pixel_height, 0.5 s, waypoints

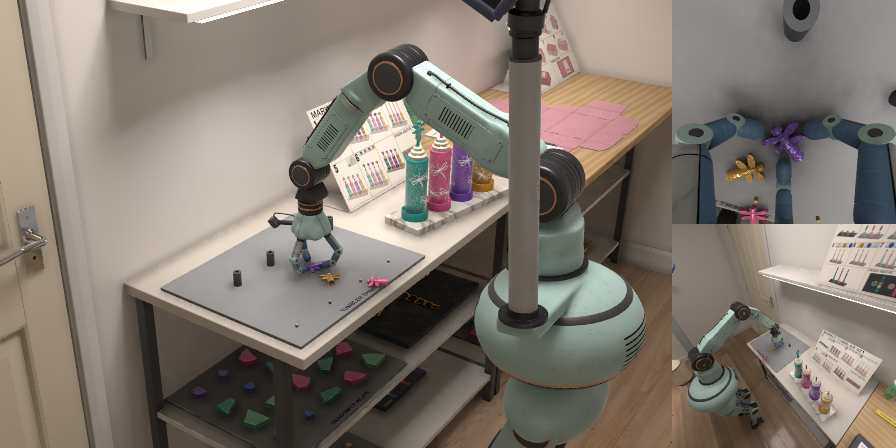R -63 1041 1886, 0 100 -1, 62 0 79, 48, tips 0 -32 133, 27 16 133, -28 16 132. Base. Camera 1057, 0 44 90, 100 0 0

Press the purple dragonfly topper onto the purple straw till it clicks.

R311270005500500500501t500500500i501500500m501500501
